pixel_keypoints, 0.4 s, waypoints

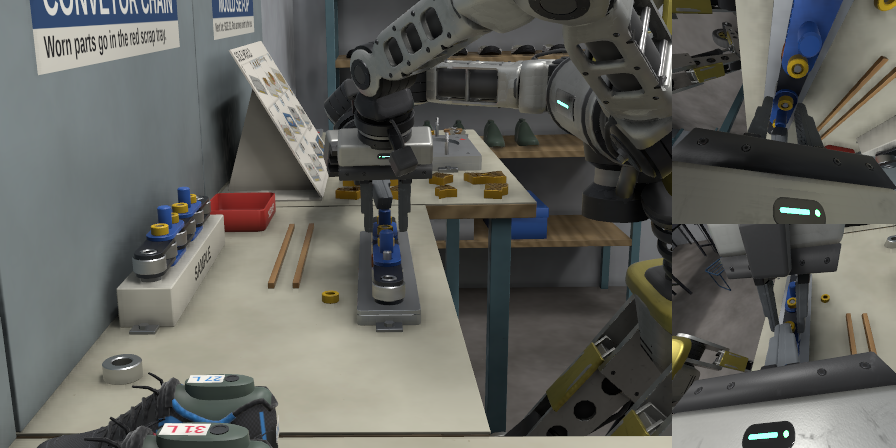R 61 -34 1086, 19 68 -71, -98 6 -21, 0. L 63 -5 1059, 4 83 56, -100 2 5, 32. Base. Camera 326, -3 -97 -25

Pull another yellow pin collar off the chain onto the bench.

R526394502554481506539483505 L546369500539495499556493500
